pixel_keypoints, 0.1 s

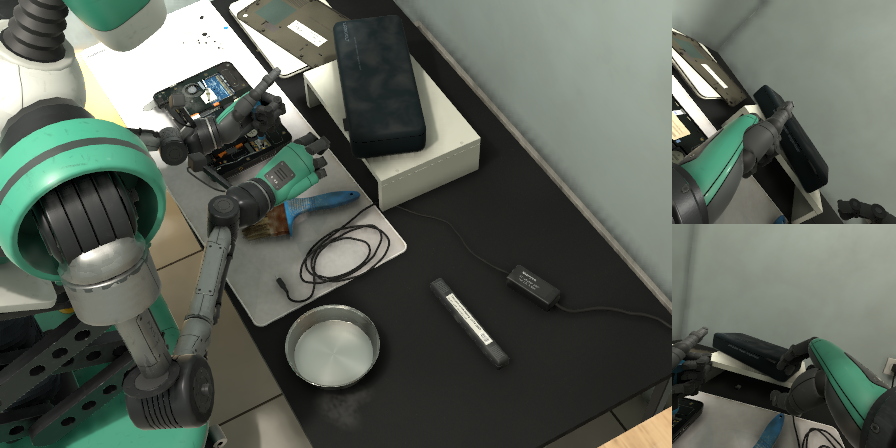R -50 -114 1684, 31 -16 94, 69 -64 -34, 32, tips 15 23 125, 24 70 125, 6 70 125, -10 40 66, -21 39 59. L -76 -193 1767, 95 18 -24, -29 78 -56, 0, tips 67 -95 80, 23 -42 60, 5 -41 60, -12 -35 48, -29 -43 57. Camera 1412, -6 -60 -79

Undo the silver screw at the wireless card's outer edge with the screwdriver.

R444409500460412500479385501t500500499i500500500l500500500 L395318505449349498455338497t498499500i500497496m500497496r500497500l500499499
